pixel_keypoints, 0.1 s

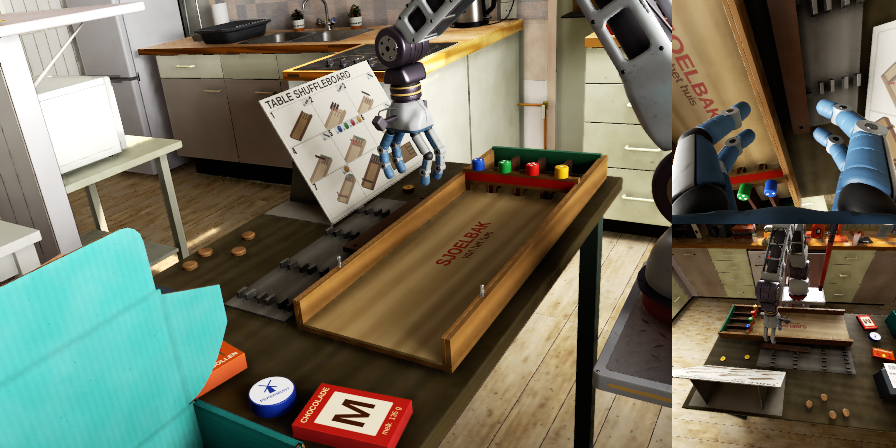R 154 -103 1305, 13 91 39, -68 -21 70, 73, tips 18 -45 146, 18 45 147, -18 44 147, -18 -44 146. Base. Camera 543, -12 -91 -39

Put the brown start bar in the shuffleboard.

R556344489579436492545427487t500500500i500500500m500501499r500500500 B500500500
